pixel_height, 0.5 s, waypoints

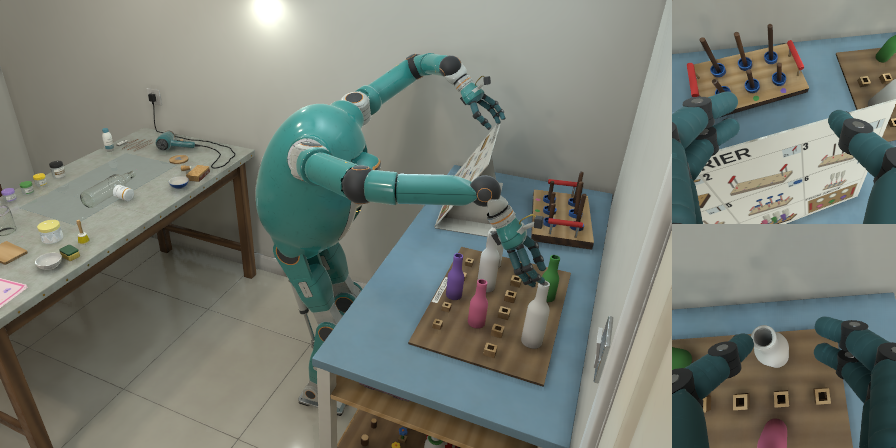R 467 798 1101, 56 77 -30, -47 0 -88, 47, tips 0 -33 146, 12 32 147, -12 32 147. L 516 693 1811, 59 65 -48, -62 -1 -78, 70, tips 0 44 146, 12 -43 146, -12 -44 147. Base. Camera 1037, -1 51 86, 100 1 0

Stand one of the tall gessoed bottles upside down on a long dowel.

R537271239500500500501t500500500i500500500m500500500 L492120344500500500500t500500500i500499500m500500500 B500501504
